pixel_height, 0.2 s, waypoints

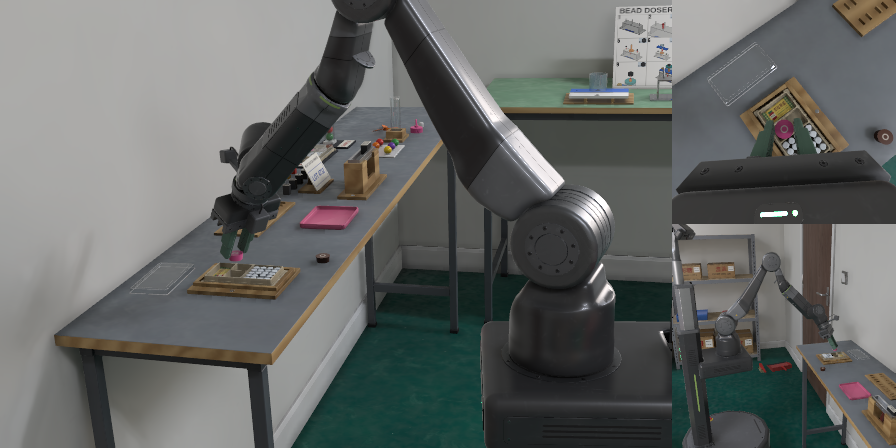R -211 551 1569, -32 87 37, 75 0 66, 27. Base. Camera 622, -2 31 95, 100 5 0

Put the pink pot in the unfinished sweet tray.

R232254059499499500499
